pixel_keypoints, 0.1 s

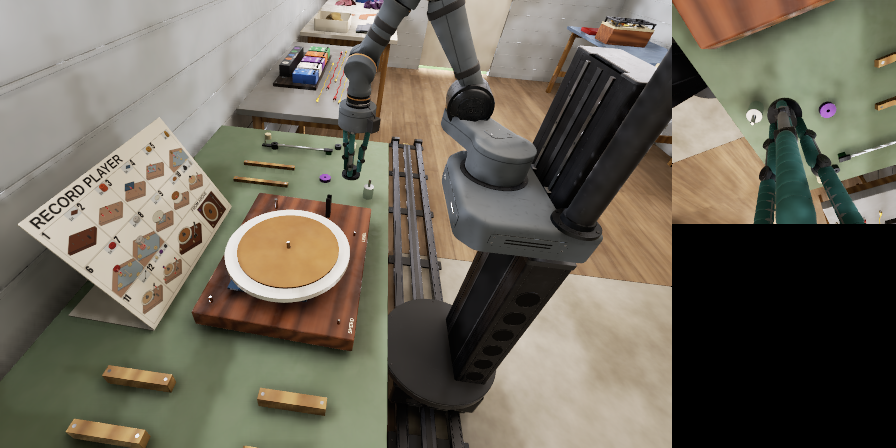R 48 -170 1040, -5 75 66, -97 12 -22, 29. Base. Camera 651, 6 -75 -66

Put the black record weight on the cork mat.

R513359447513416447506418453 B500500500
